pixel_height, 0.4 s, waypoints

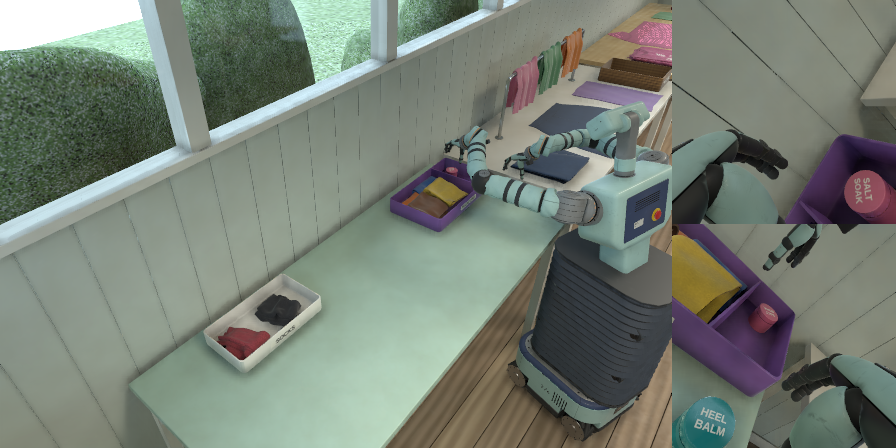R 723 1143 1878, -4 100 5, -59 -7 80, 79, tips 12 -7 104, 18 85 105, 3 85 105. L 481 1104 1979, -10 98 19, 50 21 -84, 72, tips 13 3 105, 18 -82 106, 4 -81 105. Base. Camera 1267, -3 59 80, 100 5 0

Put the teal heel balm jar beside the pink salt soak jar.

R512171125500500500499t500500500i500500500m500500500 L453158177498501499499t500500500i500500500m500500500 B500500500
